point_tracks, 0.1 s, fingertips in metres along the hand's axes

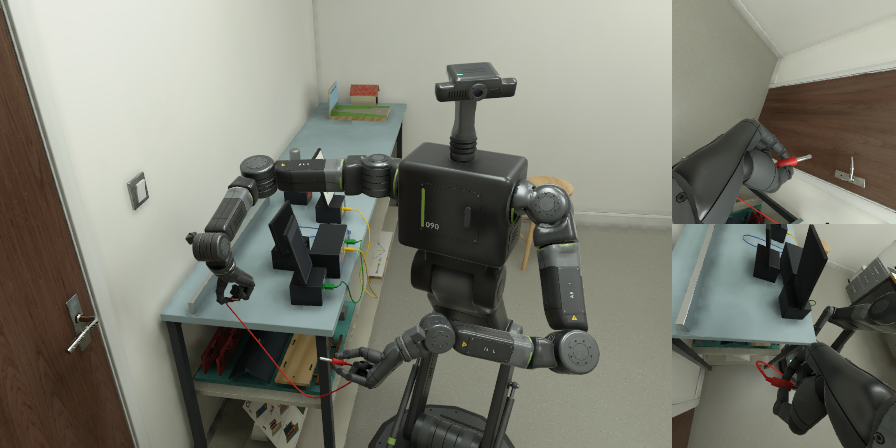R -279 210 1534, -22 90 37, 66 -14 74, 1, tips 18 35 106, 19 57 107, 7 46 63, -10 43 56, -22 42 51. L 6 301 1267, -94 -14 30, 22 -95 24, 0, tips 13 -37 124, 16 -58 126, 7 -45 63, -10 -43 56, -22 -42 50. Base. Camera 1078, -5 -88 -47
0: (236.4, 262.7, 1.490)
1: (225.9, 303.7, 1.526)
2: (232.3, 301.7, 1.541)
3 thumb: (0.018, 0.035, 0.106)
4 index: (0.019, 0.057, 0.107)
5 middle: (0.007, 0.046, 0.063)
6 ring: (-0.010, 0.043, 0.056)
7 little: (-0.022, 0.042, 0.051)
10: (391.4, 373.0, 1.230)
11: (338.8, 356.5, 1.269)
12: (336.9, 365.7, 1.265)
13 thumb: (0.013, -0.037, 0.124)
14 index: (0.016, -0.058, 0.126)
15 middle: (0.007, -0.045, 0.063)
16 ring: (-0.010, -0.043, 0.056)
17 little: (-0.022, -0.042, 0.050)
base: (0.000, 0.000, 0.000)

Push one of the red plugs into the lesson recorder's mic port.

0: (238.3, 263.1, 1.450)
1: (228.6, 307.2, 1.476)
2: (234.9, 305.7, 1.491)
3 thumb: (0.019, 0.045, 0.101)
4 index: (0.021, 0.047, 0.101)
5 middle: (0.007, 0.045, 0.063)
7 little: (-0.021, 0.042, 0.051)
10: (404.8, 379.6, 1.195)
11: (349.9, 366.9, 1.236)
12: (348.4, 376.4, 1.229)
13 thumb: (0.019, -0.064, 0.112)
14 index: (0.022, -0.028, 0.111)
16 ring: (-0.011, -0.043, 0.056)
